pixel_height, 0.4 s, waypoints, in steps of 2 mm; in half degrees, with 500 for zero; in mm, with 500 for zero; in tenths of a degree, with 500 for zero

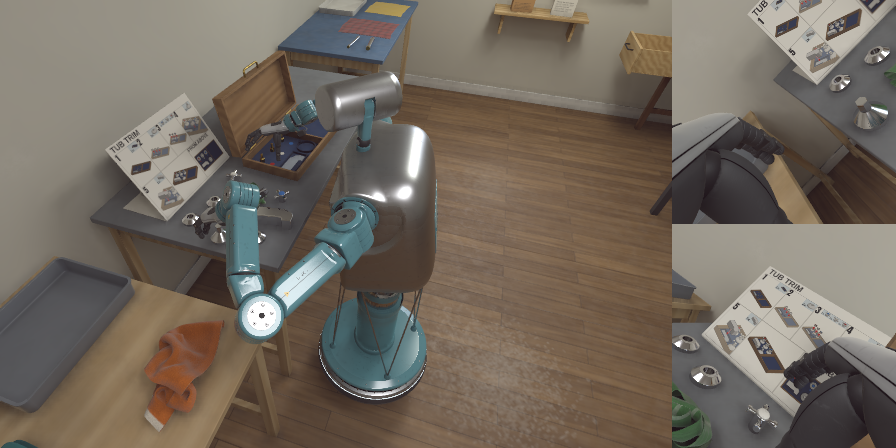R -257 861 1267, -35 91 -22, -94 -34 7, 96, tips 15 -12 123, 21 106 124, 4 106 125. L -299 802 770, 0 100 0, 92 0 -40, 96, tips 15 12 123, 21 -106 124, 4 -106 125. Base. Camera 1824, 1 69 72, 100 -1 0

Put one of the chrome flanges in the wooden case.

R268171476527455483500 L221238511 B500500500
